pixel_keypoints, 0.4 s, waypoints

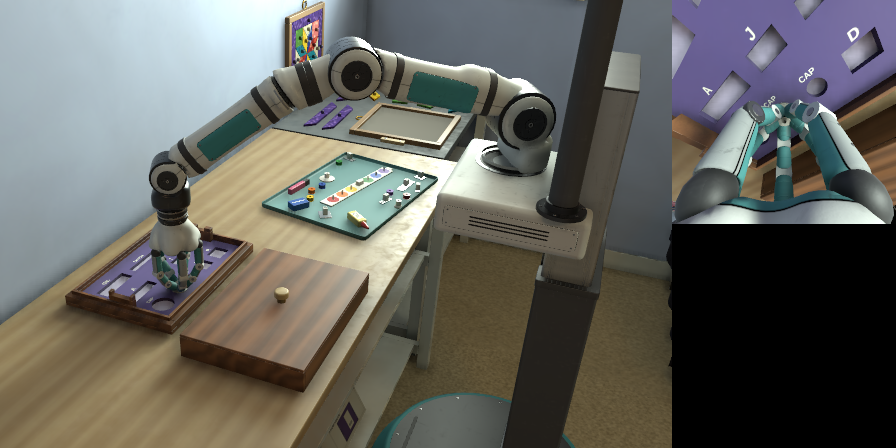R -331 121 1493, -3 88 48, 88 25 -40, 10, tips 0 -12 147, 12 -3 147, 8 11 147, -8 11 147, -12 -4 146. Base. Camera 866, 4 -88 -48

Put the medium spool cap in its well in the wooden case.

R340511501340583499347588502t500509495i488504493m492491493r510490492l510504494 B500500500
